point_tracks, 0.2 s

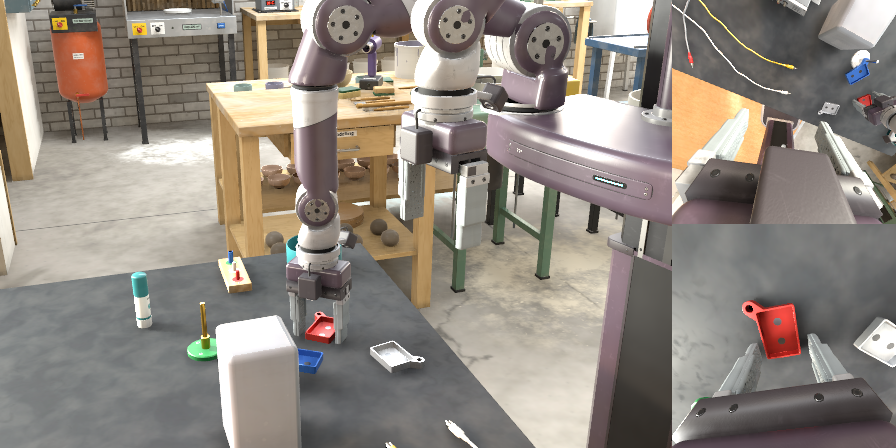R -26 175 1235, 2 93 37, 92 13 -36, 64. L 118 -3 855, 1 93 37, -50 -31 81, 94. Base. Camera 633, -1 -93 -37
0: (317.4, 262.7, 1.191)
1: (296.2, 324.4, 1.250)
2: (342.7, 333.4, 1.219)
10: (442.2, 117.8, 0.811)
11: (409.0, 206.2, 0.901)
12: (470.4, 237.0, 0.809)
base: (0.000, 0.000, 0.000)

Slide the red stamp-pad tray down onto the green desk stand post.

0: (317.4, 264.6, 1.192)
1: (296.0, 326.1, 1.251)
2: (342.4, 335.3, 1.221)
10: (442.3, 117.7, 0.811)
11: (409.1, 206.1, 0.901)
12: (470.6, 236.9, 0.809)
